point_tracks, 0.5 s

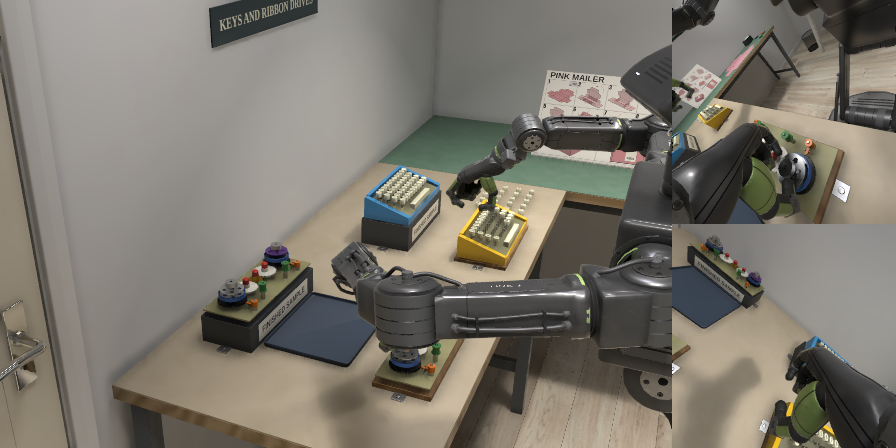R 309 -31 1737, -1 91 42, -92 -17 36, 18, tips 17 24 107, 17 71 108, 6 44 74, -10 40 66, -22 39 59. L 130 231 1427, 0 91 42, -86 21 -47, 21, tips 17 -22 106, 17 -72 108, 7 -44 74, -10 -40 65, -22 -39 60. Base. Camera 1687, 0 -91 -41
0: (474.8, 159.9, 1.687)
1: (478.7, 210.9, 1.730)
2: (462.3, 208.1, 1.744)
3: (0.017, 0.024, 0.107)
4: (0.017, 0.071, 0.108)
5: (0.006, 0.044, 0.074)
6: (-0.010, 0.040, 0.066)
7: (-0.022, 0.039, 0.059)
10: (406.8, 290.2, 1.377)
11: (395.4, 349.3, 1.418)
12: (413.4, 343.0, 1.437)
13: (0.017, -0.022, 0.106)
14: (0.017, -0.072, 0.108)
15: (0.007, -0.044, 0.074)
16: (-0.010, -0.040, 0.065)
17: (-0.022, -0.039, 0.060)
base: (0.000, 0.000, 0.000)

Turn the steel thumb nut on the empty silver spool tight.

0: (474.8, 159.8, 1.687)
1: (478.8, 210.8, 1.730)
2: (462.2, 208.0, 1.744)
3: (0.016, 0.024, 0.107)
4: (0.017, 0.071, 0.107)
6: (-0.010, 0.040, 0.065)
7: (-0.021, 0.039, 0.059)
10: (405.6, 290.9, 1.375)
11: (401.3, 352.7, 1.408)
12: (405.2, 340.4, 1.444)
14: (0.017, -0.073, 0.107)
16: (-0.010, -0.040, 0.066)
17: (-0.021, -0.039, 0.060)
